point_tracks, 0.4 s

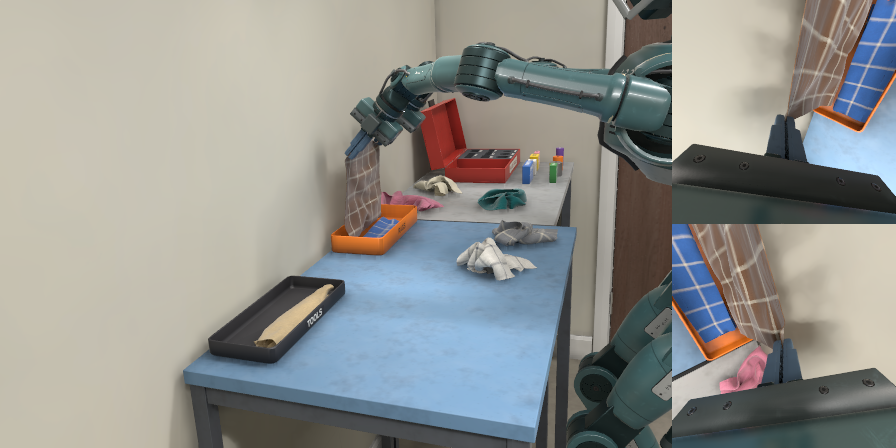R 117 -223 1700, -56 69 47, -73 -67 11, 2. L 37 -167 1504, -57 67 47, 72 69 -11, 2. Base. Camera 499, -7 -96 -28
0: (407.1, 103.2, 1.644)
1: (382.4, 141.1, 1.699)
2: (376.2, 135.7, 1.701)
10: (382.3, 112.6, 1.447)
11: (354.4, 154.5, 1.502)
12: (347.6, 148.2, 1.505)
base: (0.000, 0.000, 0.000)

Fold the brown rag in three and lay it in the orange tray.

0: (416.3, 108.6, 1.638)
1: (392.9, 147.5, 1.692)
2: (387.0, 142.8, 1.695)
10: (394.7, 119.1, 1.439)
11: (367.9, 162.2, 1.494)
12: (361.4, 156.6, 1.496)
